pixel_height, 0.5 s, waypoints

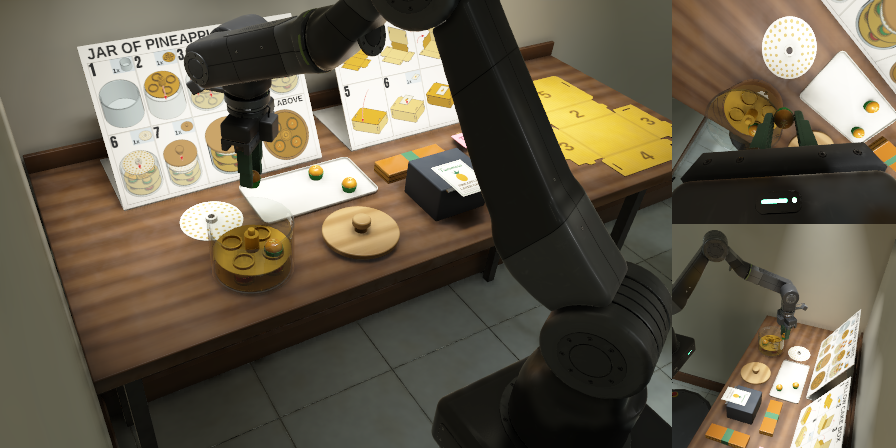R -117 598 870, 0 100 0, 27 0 96, 30. Base. Camera 739, 3 63 78, 100 -4 0

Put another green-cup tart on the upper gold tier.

R228199135500501500499 B500500500
